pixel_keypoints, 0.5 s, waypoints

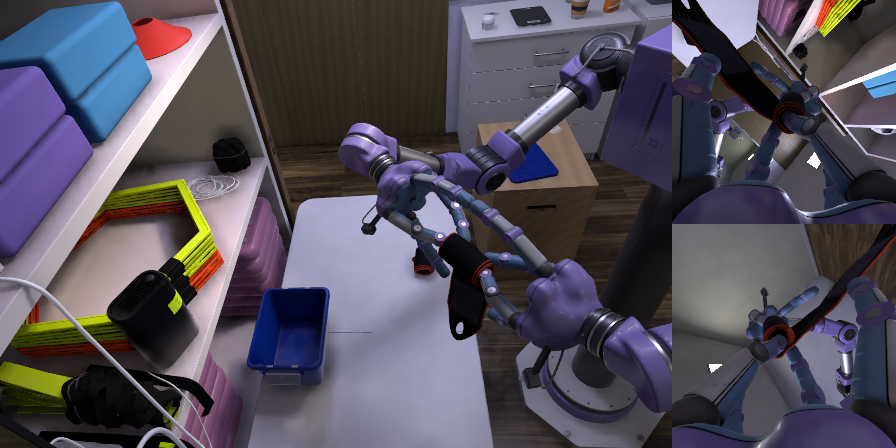R 205 28 781, 56 68 -48, 83 -49 28, 3, tips 0 -8 182, 116 0 177, 1 15 182, -115 0 177. L 248 70 728, -49 -36 80, -82 49 -28, 3, tips 0 9 182, 115 0 177, 0 -14 184, -116 0 177. Camera 1140, -15 -71 -69

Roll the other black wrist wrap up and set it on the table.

R568458495609526496614514475t500513493i501500500m498480489r500500500 L710621491644566493648551476t500486492i500500500m500521489r500500500
